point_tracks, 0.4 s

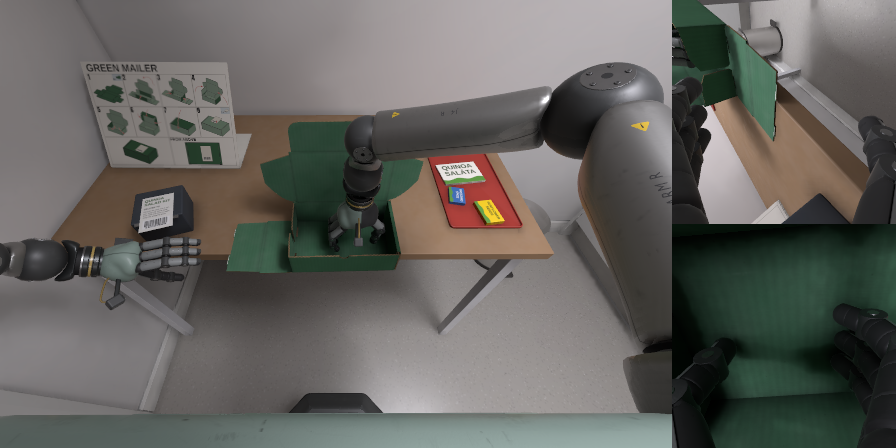R 48 39 715, -2 59 80, -100 2 -3, 80, tips 0 -49 145, 23 46 146, 0 49 147, -23 48 147. L -347 95 636, 77 14 62, -59 50 63, 125, tips 0 72 145, 23 -70 146, 0 -70 147, -23 -71 147. Base. Head 0 52. Camera 1408, 0 -61 -79
0: (357.3, 208.3, 0.619)
1: (372.9, 237.7, 0.717)
2: (334.0, 238.4, 0.714)
3: (0.000, -0.049, 0.145)
4: (0.023, 0.046, 0.146)
5: (0.000, 0.049, 0.147)
6: (-0.023, 0.048, 0.147)
10: (117.2, 261.7, 0.562)
11: (175.9, 276.6, 0.681)
12: (191.8, 250.3, 0.590)
13: (0.000, 0.072, 0.145)
14: (0.023, -0.070, 0.146)
15: (0.000, -0.070, 0.147)
16: (-0.023, -0.071, 0.147)
base: (0.000, 0.000, 0.000)
head: (-0.003, 0.909)

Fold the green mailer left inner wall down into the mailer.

0: (356.8, 212.7, 0.628)
1: (373.5, 240.5, 0.726)
2: (334.4, 241.6, 0.725)
3: (0.000, -0.051, 0.145)
4: (0.023, 0.056, 0.148)
10: (115.1, 268.4, 0.572)
11: (174.1, 281.1, 0.692)
12: (188.1, 255.7, 0.600)
15: (0.000, -0.070, 0.146)
16: (-0.023, -0.070, 0.146)
